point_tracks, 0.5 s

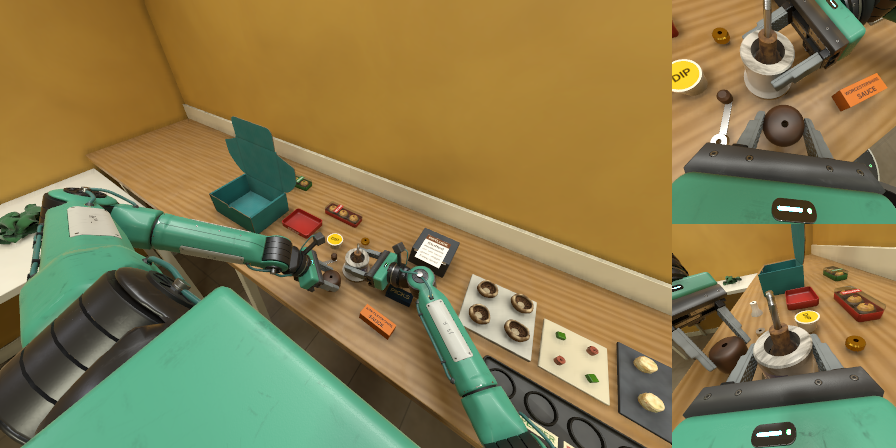R 62 112 784, -79 -21 57, 57 -58 58, 73. L -14 162 746, 63 43 65, 26 67 -69, 55. Base. Head 37 44. Camera 688, 0 -71 -70
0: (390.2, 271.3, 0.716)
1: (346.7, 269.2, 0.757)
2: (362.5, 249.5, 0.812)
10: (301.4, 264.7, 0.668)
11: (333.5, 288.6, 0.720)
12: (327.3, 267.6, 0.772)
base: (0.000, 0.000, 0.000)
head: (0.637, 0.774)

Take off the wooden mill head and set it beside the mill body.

0: (390.4, 271.1, 0.715)
1: (347.5, 268.0, 0.759)
2: (362.0, 250.0, 0.808)
10: (302.0, 269.5, 0.682)
11: (334.4, 295.7, 0.727)
12: (326.6, 269.1, 0.793)
